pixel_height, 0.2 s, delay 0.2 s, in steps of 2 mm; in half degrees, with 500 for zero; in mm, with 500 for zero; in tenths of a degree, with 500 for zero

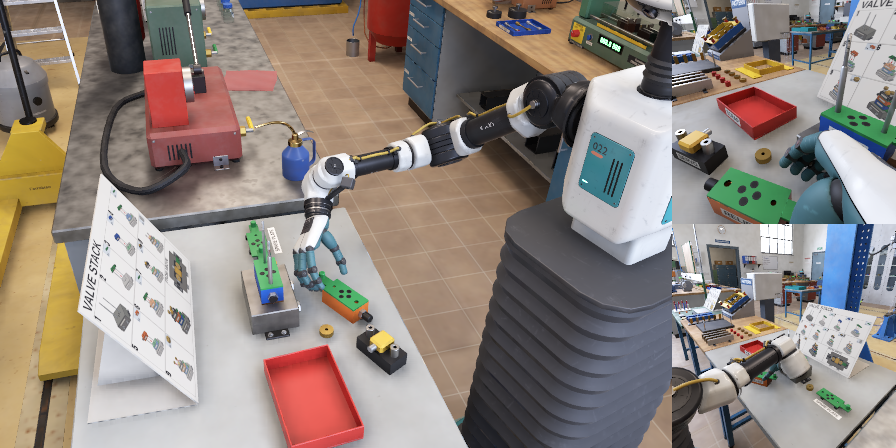R 5 843 998, 44 77 -47, -64 -10 -76, 67, tips 15 6 124, 21 88 126, 4 88 125, -12 87 122, -27 90 109. Base. Camera 1725, 1 58 82, 100 -2 0

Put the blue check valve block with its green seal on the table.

R304242468510518500499t500500500i500500500m500500500r500501500l500500500 B500500500
